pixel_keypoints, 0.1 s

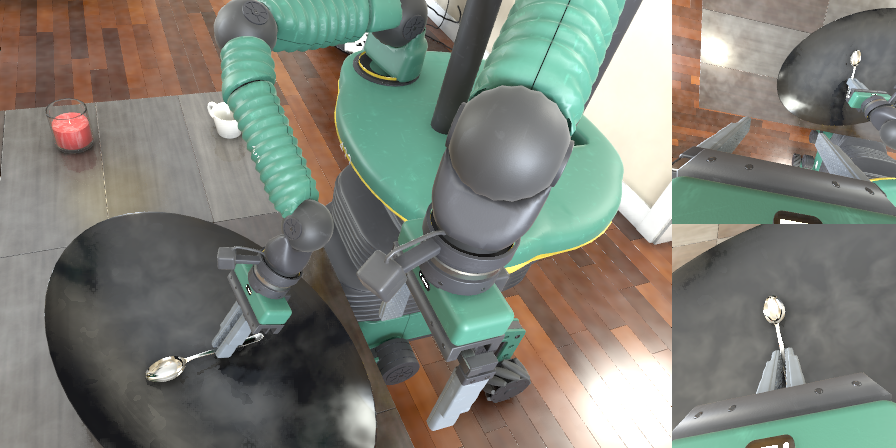R -178 192 858, -53 73 43, -45 -68 58, 9. L 78 131 526, -12 69 71, -31 -70 64, 110. Camera 797, 12 -70 -71

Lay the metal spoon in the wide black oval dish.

R423604500393699493383661507 L611586500553620500607792500
